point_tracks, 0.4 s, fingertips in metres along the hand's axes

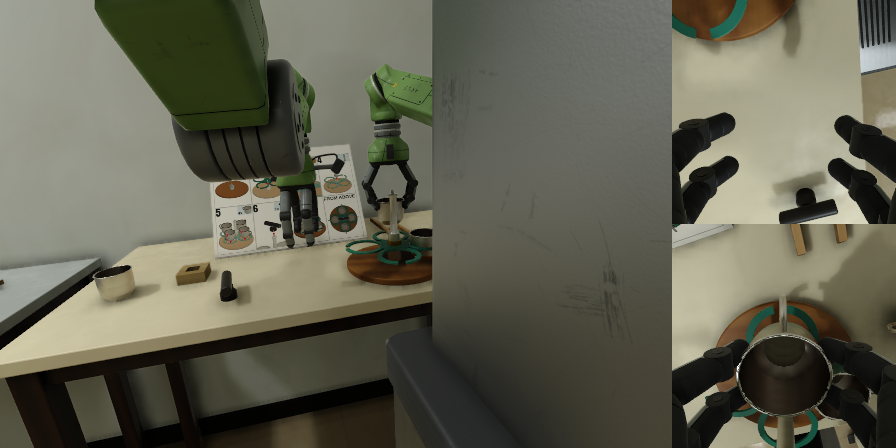R 128 -52 742, 8 96 26, 99 -6 -9, 48, tips 19 -32 146, 18 32 146, -18 32 147, -18 -32 146. L -64 16 613, 8 96 26, -3 26 -96, 72, tips 19 44 146, 18 -44 146, -18 -43 146, -18 44 147. Base. Camera 1080, -8 -96 -26
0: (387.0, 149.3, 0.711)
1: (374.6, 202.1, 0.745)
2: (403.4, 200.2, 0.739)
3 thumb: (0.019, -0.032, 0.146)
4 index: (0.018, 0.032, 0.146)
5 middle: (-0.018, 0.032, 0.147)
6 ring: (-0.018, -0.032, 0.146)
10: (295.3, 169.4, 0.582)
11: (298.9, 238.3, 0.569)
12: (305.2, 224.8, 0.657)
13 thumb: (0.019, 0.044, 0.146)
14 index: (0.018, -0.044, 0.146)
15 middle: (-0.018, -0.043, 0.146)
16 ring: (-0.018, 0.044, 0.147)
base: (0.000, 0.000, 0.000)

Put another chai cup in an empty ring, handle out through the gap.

0: (386.4, 157.6, 0.711)
1: (377.1, 209.8, 0.743)
2: (399.5, 208.2, 0.741)
3 thumb: (0.018, -0.020, 0.144)
4 index: (0.018, 0.015, 0.142)
5 middle: (-0.018, 0.015, 0.143)
6 ring: (-0.018, -0.015, 0.143)
10: (295.4, 169.4, 0.583)
11: (299.0, 238.3, 0.569)
12: (305.3, 224.8, 0.658)
16 ring: (-0.018, 0.043, 0.147)
